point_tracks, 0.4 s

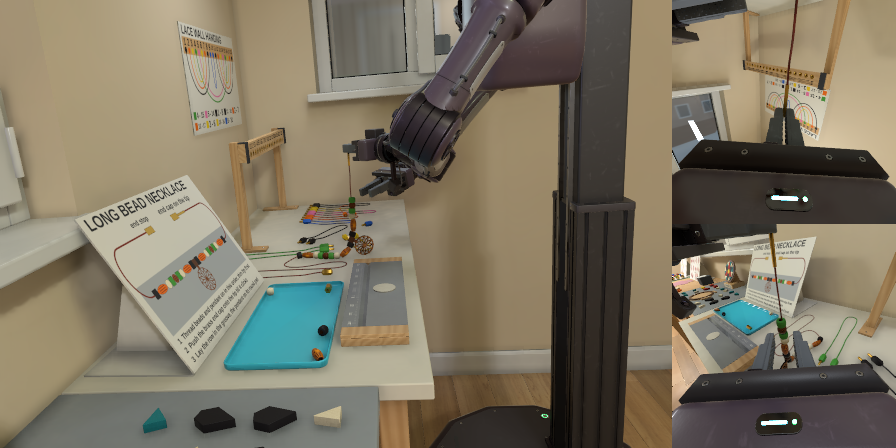R 85 -84 1380, -73 41 -54, -63 -12 76, 25. L 33 -188 1308, -63 -11 76, -77 20 -61, 3. Base. Camera 417, -8 -97 -24
0: (398.0, 174.2, 1.445)
1: (373.4, 191.4, 1.363)
2: (361.7, 190.1, 1.397)
10: (382.2, 147.4, 1.217)
11: (344.6, 147.7, 1.301)
12: (351.7, 146.6, 1.315)
base: (0.000, 0.000, 0.000)

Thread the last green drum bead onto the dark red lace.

0: (397.9, 174.1, 1.445)
1: (373.2, 191.2, 1.363)
2: (361.6, 189.9, 1.397)
10: (381.7, 147.5, 1.216)
11: (344.6, 147.6, 1.302)
12: (350.7, 146.7, 1.314)
